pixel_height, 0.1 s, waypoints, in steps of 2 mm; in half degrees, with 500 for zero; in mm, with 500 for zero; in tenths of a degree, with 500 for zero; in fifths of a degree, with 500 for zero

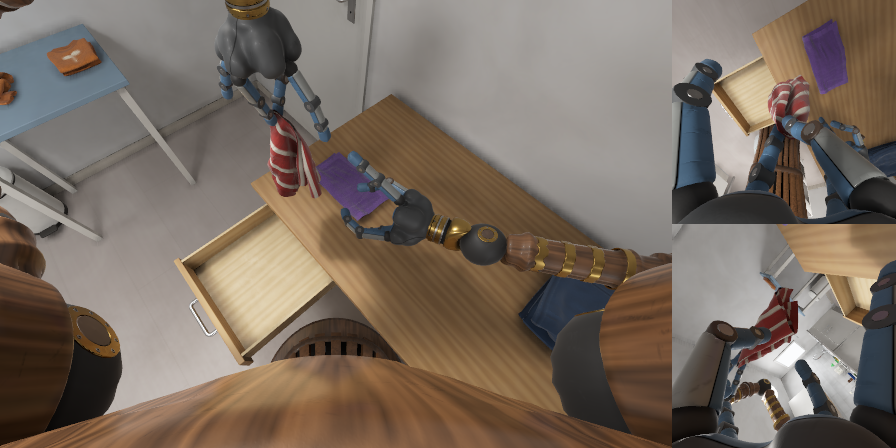R 47 575 352, -85 21 48, -50 0 -87, 57, tips 0 -39 179, 143 0 160, 0 38 179, -146 0 158. L -122 399 447, -1 100 -1, 49 1 87, 0, tips 0 9 182, 115 0 177, 0 -9 184, -115 0 177. Base. Head 0 63. Camera 1592, 0 89 45, 100 0 0

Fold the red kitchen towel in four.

R354199508500502501525t500486500i504500496m500515500r500500500 L273111597501493500500t500457467i501500500m500560448r499500500 B500500500 E501500
